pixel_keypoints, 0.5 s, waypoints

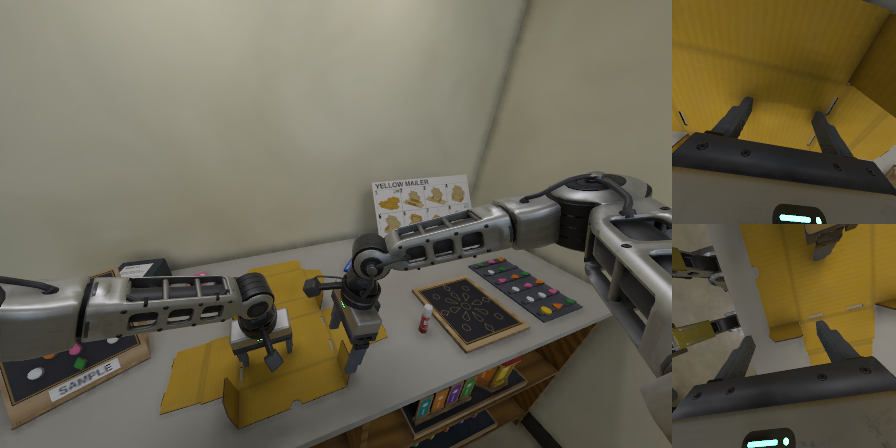R 13 239 448, -21 89 40, -31 -45 84, 86. L -154 293 508, -5 82 58, -95 15 -29, 83. Base. Camera 1291, 0 -89 -46

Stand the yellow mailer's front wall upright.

R520606513515712511497642510 L426656521406711513456689518 B500500500
